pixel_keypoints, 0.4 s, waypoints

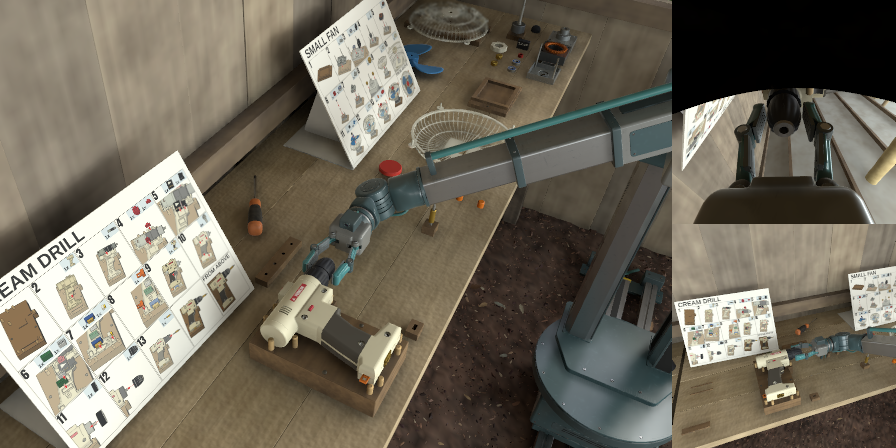R -24 84 1166, -46 58 -67, 89 34 -32, 48. Base. Camera 920, 5 -74 -67

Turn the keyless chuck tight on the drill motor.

R515509500479563495492571506 B500500500
